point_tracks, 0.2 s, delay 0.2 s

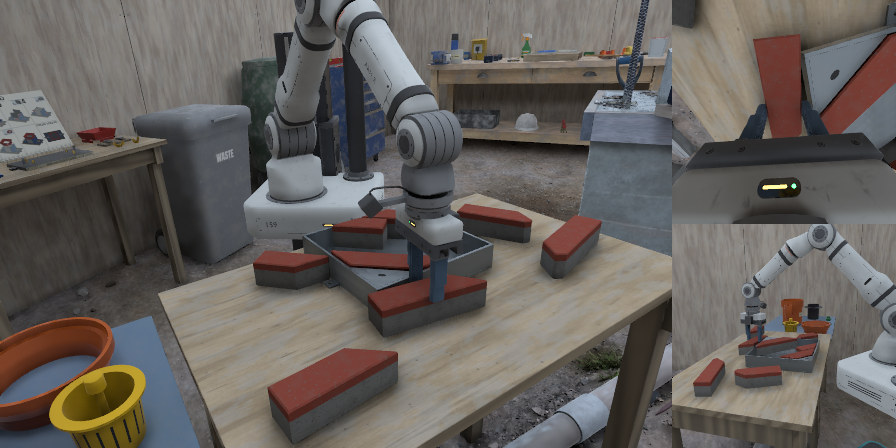R 138 92 678, 7 91 40, -35 -35 87, 50. Base. Camera 416, -7 -92 -39
0: (426.3, 210.5, 0.630)
1: (437.6, 294.0, 0.648)
2: (413.4, 272.5, 0.709)
base: (0.000, 0.000, 0.000)

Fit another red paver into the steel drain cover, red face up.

0: (428.9, 173.4, 0.604)
1: (438.3, 259.7, 0.627)
2: (417.3, 243.7, 0.677)
